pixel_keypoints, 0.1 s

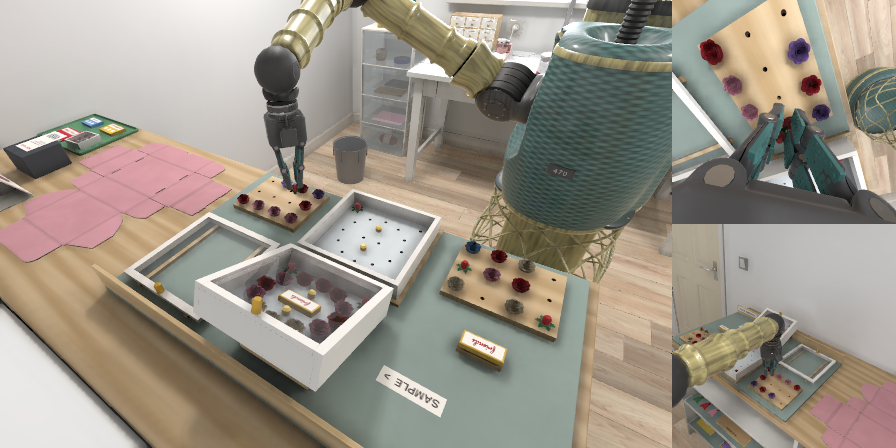R -100 -108 802, 6 82 57, 96 -20 19, 13. Base. Camera 528, -4 -77 -64

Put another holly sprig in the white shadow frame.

R462359450462438456474436454 B500500500
